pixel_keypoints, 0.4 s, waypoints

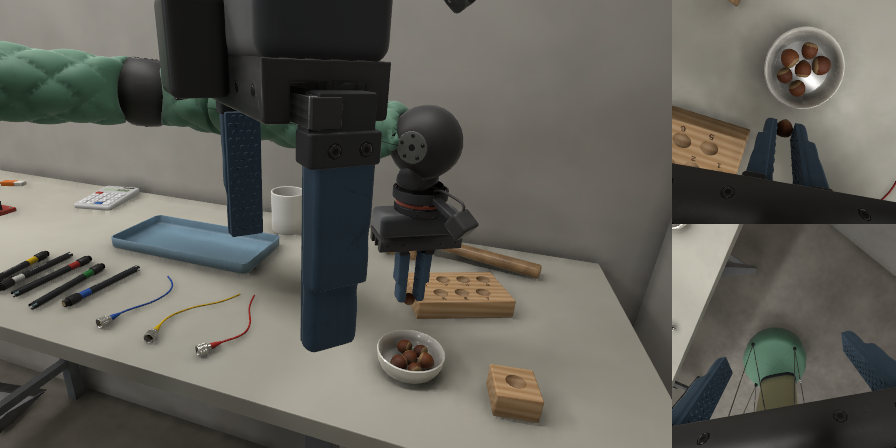R -30 15 216, -4 93 36, 44 34 -83, 110. L 103 94 598, -3 93 37, -98 4 -19, 15. Camera 387, 4 -93 -36

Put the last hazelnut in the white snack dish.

R437144499407481500497644499 L573519439552643448575645436
